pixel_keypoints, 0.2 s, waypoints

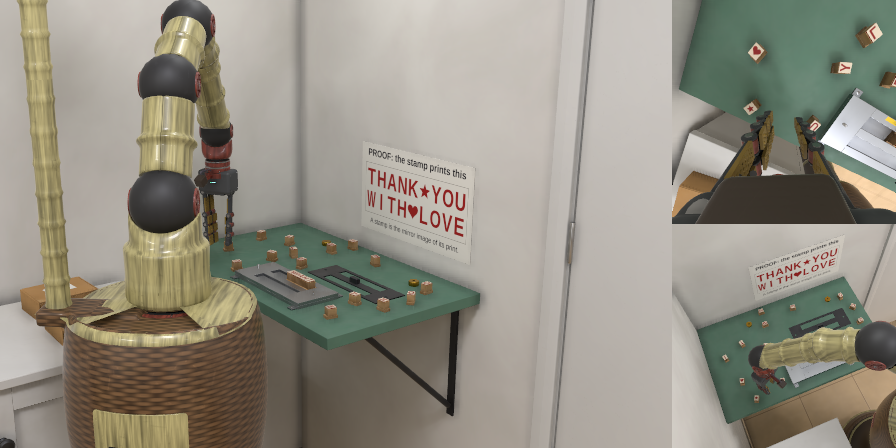R -301 33 2212, 0 96 27, 93 10 -36, 34. Camera 723, 1 -96 -28

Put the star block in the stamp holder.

R370448513361514508381514518
